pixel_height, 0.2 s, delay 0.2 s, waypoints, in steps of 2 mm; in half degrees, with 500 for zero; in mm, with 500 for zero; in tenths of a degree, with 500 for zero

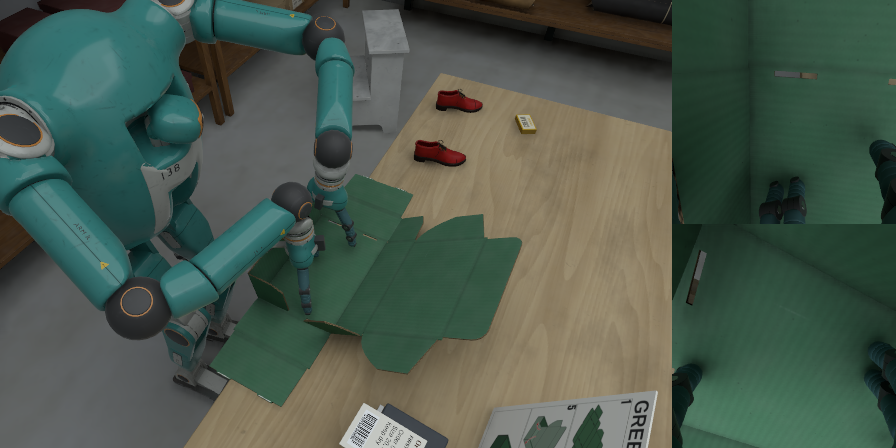R -70 857 600, 7 100 1, 1 -1 100, 125, tips 0 -72 146, 12 71 147, -12 70 146. L -41 834 725, -12 99 5, 87 12 -47, 126, tips 0 75 146, 12 -87 141, -12 -85 143. Base. Camera 1674, -1 75 66, 100 1 0

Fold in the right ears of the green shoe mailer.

R306282401505500502485t500515503i500492502m500500500 L320229412505500507500t500501499i500512505m500509504 B500500500
